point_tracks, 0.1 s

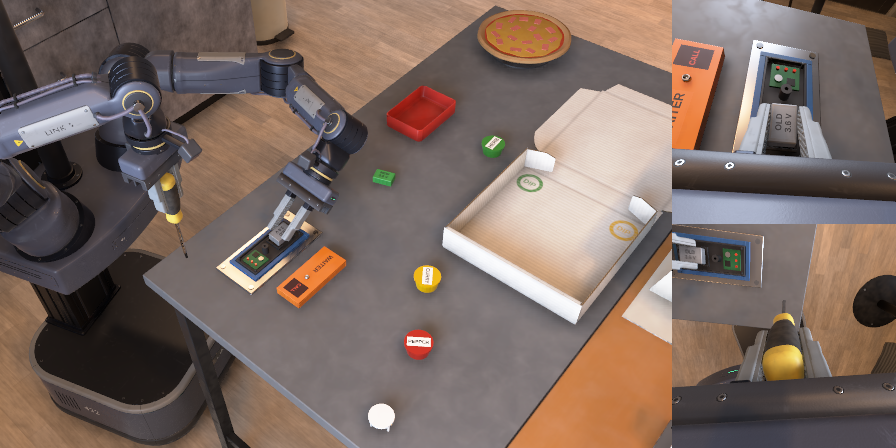R -276 -44 1208, 4 67 74, -50 65 -57, 29. L -106 10 1417, -55 83 10, -75 -54 37, 27. Camera 1085, -4 -68 -74
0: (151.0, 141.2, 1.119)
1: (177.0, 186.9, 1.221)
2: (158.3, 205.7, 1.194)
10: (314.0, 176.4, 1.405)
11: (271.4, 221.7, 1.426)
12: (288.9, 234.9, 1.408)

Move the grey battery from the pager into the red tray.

0: (151.0, 141.0, 1.119)
1: (171.5, 192.3, 1.213)
2: (163.8, 199.9, 1.202)
10: (310.2, 168.9, 1.398)
11: (274.7, 220.1, 1.412)
12: (282.2, 225.2, 1.403)
